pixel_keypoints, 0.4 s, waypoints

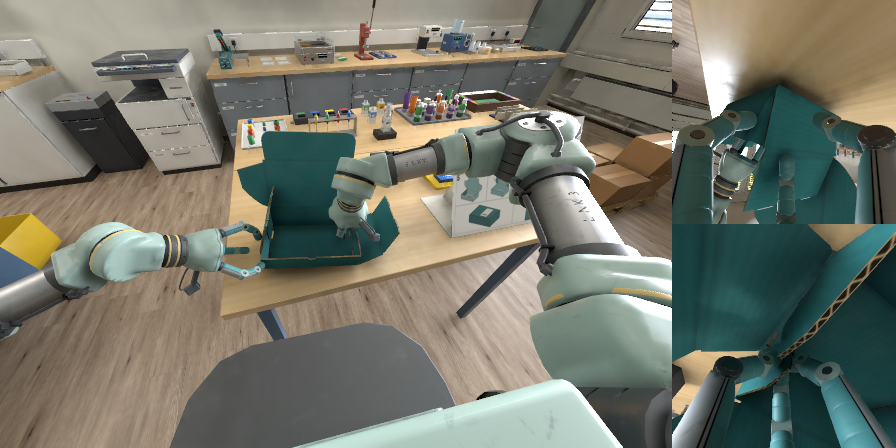R 25 10 637, -5 40 91, -99 10 -10, 0, tips 0 -11 145, 1 4 145, -8 0 145. L -197 62 538, 62 8 78, -79 11 61, 62, tips 0 43 146, 37 -20 146, -28 -13 143. Base. Head -11 46. Camera 512, 0 -70 -72

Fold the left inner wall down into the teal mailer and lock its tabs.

R512477506514506505501508502t500519489i479484481m526489481 L361556507407548512426537496t500503500i502497500m489490503 B500499500
